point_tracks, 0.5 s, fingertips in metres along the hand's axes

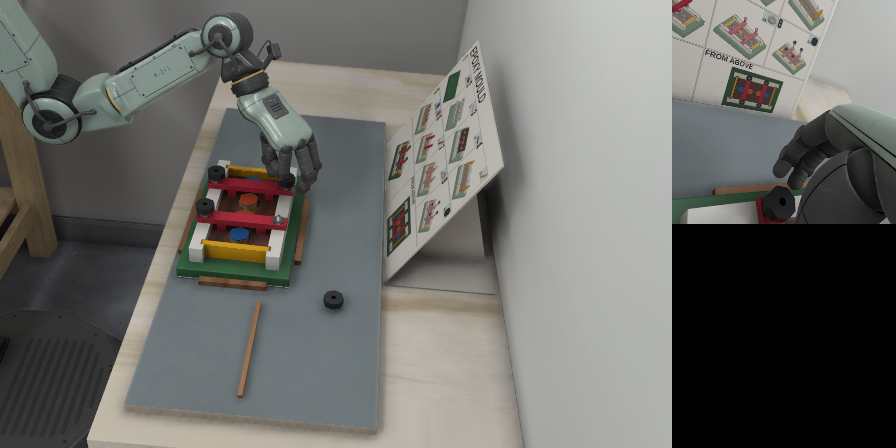R -87 -85 1333, -7 77 63, 75 46 -48, 46, tips 17 25 148, 31 90 149, 8 90 150, -13 49 76. Base. Camera 892, 7 -77 -64
0: (287.4, 116.4, 1.257)
1: (272.5, 166.9, 1.349)
2: (299.3, 182.9, 1.317)
3 thumb: (0.017, 0.025, 0.148)
4 index: (0.031, 0.090, 0.149)
5 middle: (0.008, 0.090, 0.150)
6 ring: (-0.013, 0.049, 0.076)
base: (0.000, 0.000, 0.000)

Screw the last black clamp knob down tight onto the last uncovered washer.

0: (287.8, 113.4, 1.254)
1: (273.0, 164.4, 1.345)
2: (299.0, 179.9, 1.315)
3 thumb: (0.019, 0.025, 0.149)
4 index: (0.031, 0.088, 0.150)
5 middle: (0.009, 0.088, 0.150)
6 ring: (-0.013, 0.049, 0.079)
base: (0.000, 0.000, 0.001)
